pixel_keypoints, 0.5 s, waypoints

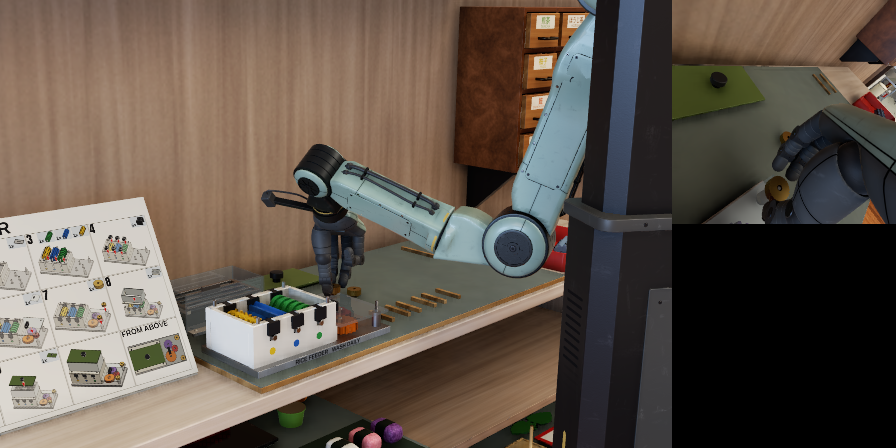R -6 106 1653, -1 97 24, 32 -23 92, 35, tips 19 29 149, 31 83 150, 8 83 150, -14 49 79. Base. Camera 579, 1 -97 -24

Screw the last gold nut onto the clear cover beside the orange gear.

R498463501495564499500551504t500498500i500502500m500502500r500500500 B500500500
